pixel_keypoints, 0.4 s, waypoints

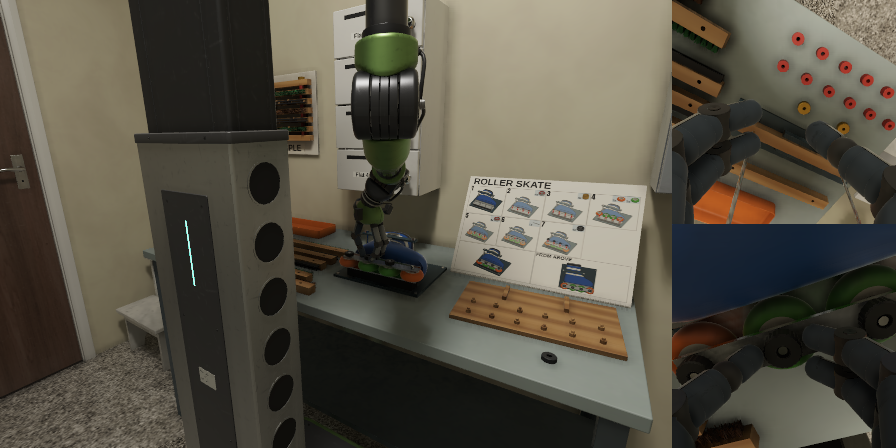R 89 81 1001, 3 97 25, 66 17 -73, 25, tips 0 -22 146, 12 20 147, -12 21 147. L -418 -153 1177, 2 97 26, -98 -3 20, 28, tips 0 23 146, 12 -22 146, -12 -22 146. Base. Camera 426, -3 -97 -26

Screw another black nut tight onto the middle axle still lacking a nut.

R531478500524542481537540522t500500500i500500500m500500500 L366372500363428501378428499t500500500i500500500m500500500
